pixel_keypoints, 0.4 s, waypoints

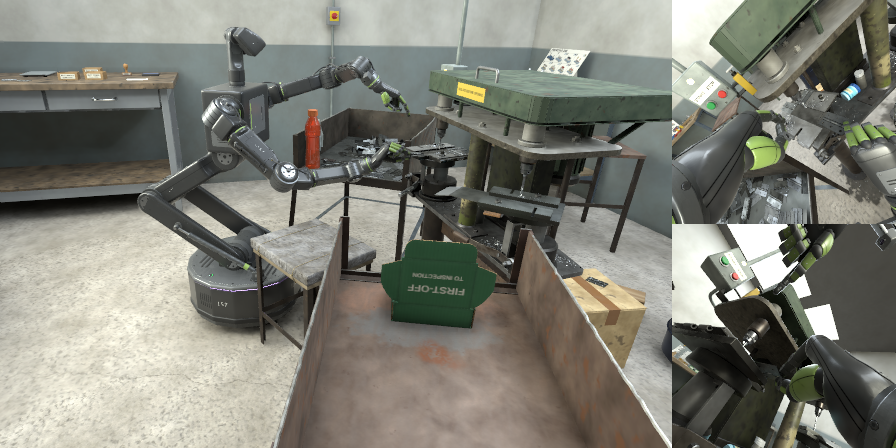R 275 -262 1678, 97 21 -11, 16 -92 -35, 0, tips 15 41 124, 17 52 126, 6 45 63, -10 44 56, -22 42 51. L 222 -427 1734, 13 91 40, -99 11 7, 0, tips 33 -78 95, 29 -110 121, 6 -40 64, -10 -38 59, -22 -37 55. Base. Camera 1253, 2 -91 -41

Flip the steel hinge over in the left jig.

R540388500t500520491i504480491m500500500r500500500l500500500 L552291500552338500557337500t500500500i500500500m500500500r500500500l500500500 B500500500
